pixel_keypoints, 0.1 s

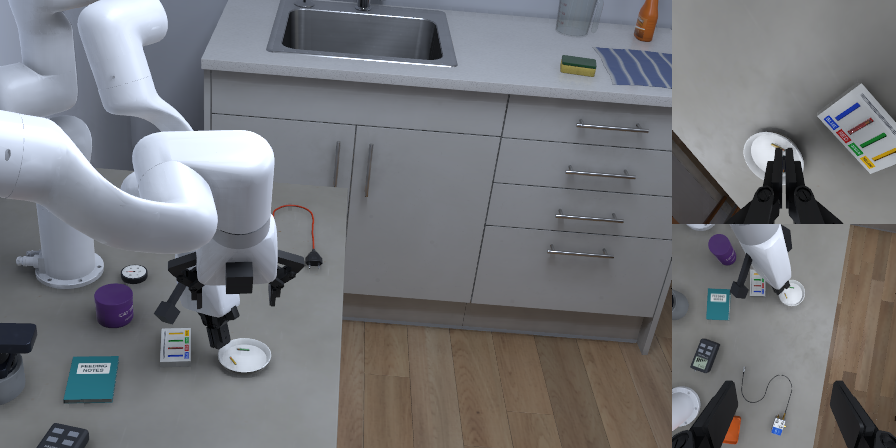R -133 93 1191, -11 62 78, 99 -2 15, 89. L -195 179 1482, 14 92 37, -78 -13 61, 3. Camera 1787, 7 -86 -51

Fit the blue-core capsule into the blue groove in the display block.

R402521500 L348563497359657498363663497
